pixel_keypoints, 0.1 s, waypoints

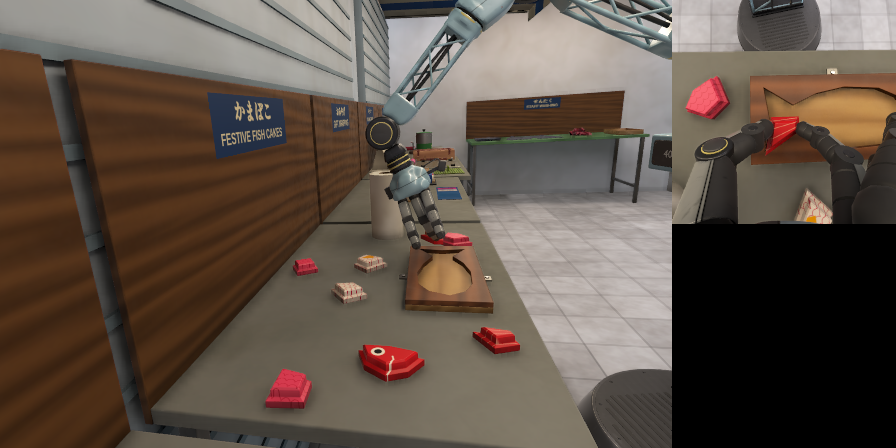R 252 14 1024, 48 87 9, -29 26 -92, 29, tips 0 -26 176, 30 126 155, 0 26 179, -30 126 155. Base. Camera 1127, -7 -96 -26

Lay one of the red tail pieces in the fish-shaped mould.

R575448505596507499596512512t500506498i500500500m500492498r500500500 B500500500
